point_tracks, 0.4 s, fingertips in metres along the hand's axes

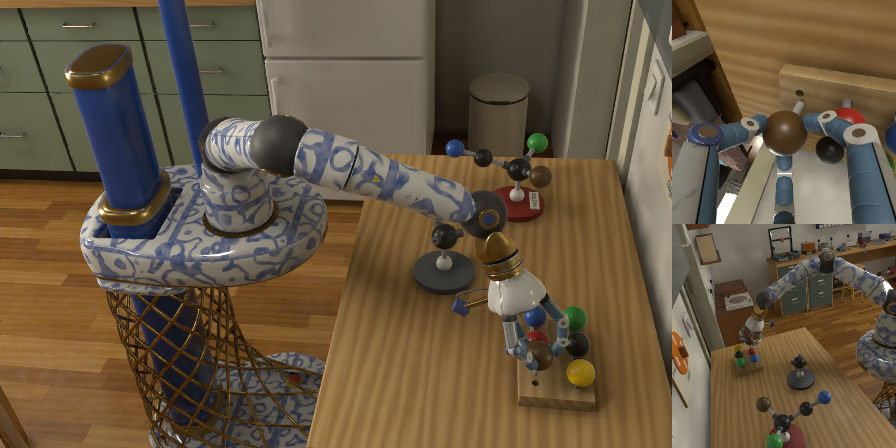R 327 208 1181, 40 89 23, 62 -45 65, 38, tips 0 -26 146, 25 15 146, -22 13 146. Base. Camera 1001, -7 -79 -60
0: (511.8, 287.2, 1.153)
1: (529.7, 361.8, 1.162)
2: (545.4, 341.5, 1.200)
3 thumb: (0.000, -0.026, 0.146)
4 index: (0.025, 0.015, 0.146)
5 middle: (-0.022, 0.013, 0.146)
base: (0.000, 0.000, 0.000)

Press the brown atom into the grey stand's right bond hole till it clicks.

0: (478.1, 271.6, 1.130)
1: (500.0, 334.8, 1.175)
2: (516.5, 316.2, 1.190)
3 thumb: (0.000, 0.009, 0.124)
4 index: (-0.017, -0.010, 0.113)
5 middle: (0.020, -0.011, 0.111)
